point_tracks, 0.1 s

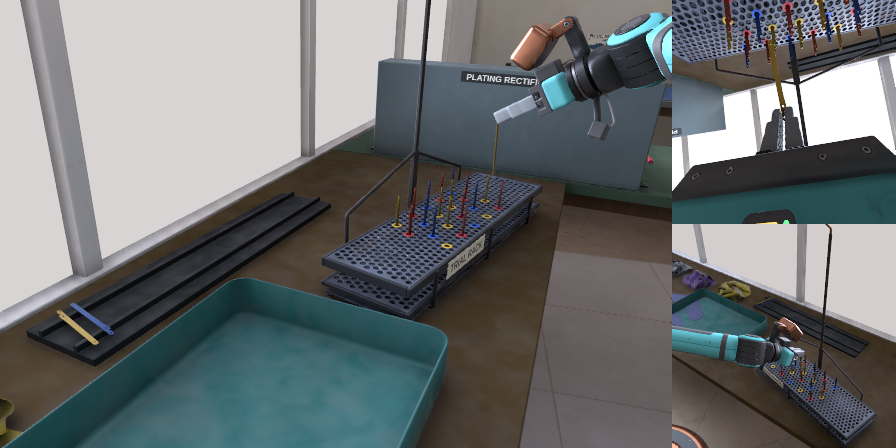R 287 -186 910, -68 26 68, -59 36 -73, 5. Base. Camera 438, 2 -92 -39
0: (572.5, 82.6, 0.828)
1: (505.8, 112.3, 0.919)
2: (500.5, 115.4, 0.901)
base: (0.000, 0.000, 0.000)

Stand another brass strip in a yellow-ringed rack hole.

0: (573.7, 110.1, 0.850)
1: (507.4, 135.1, 0.940)
2: (501.9, 137.7, 0.920)
